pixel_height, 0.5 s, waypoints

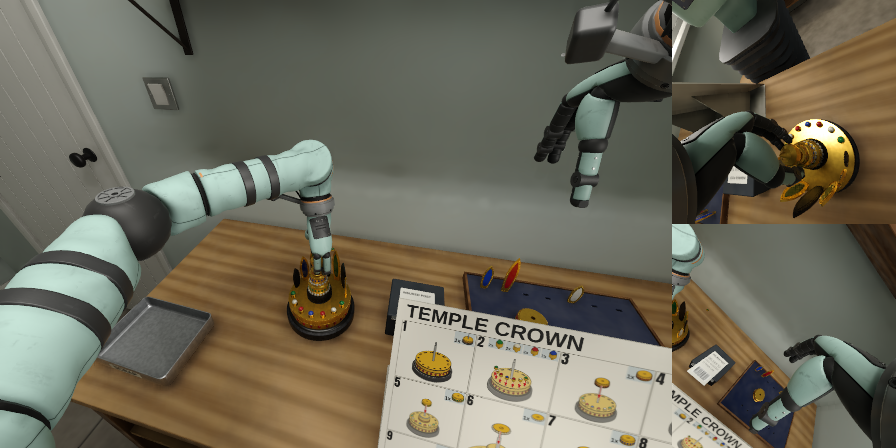R 227 137 270, 0 100 0, 26 0 97, 81, tips 13 -10 103, 18 89 104, 3 90 105. L -51 420 448, -11 94 32, -31 -34 89, 33, tips 12 -16 104, 21 -62 106, 5 -62 105. Base. Head 15 31. Camera 598, -1 59 81, 100 2 0

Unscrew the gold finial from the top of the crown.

R561172461500500500500 L316258179500621501501t500500500i500500500m500500500 B500500500
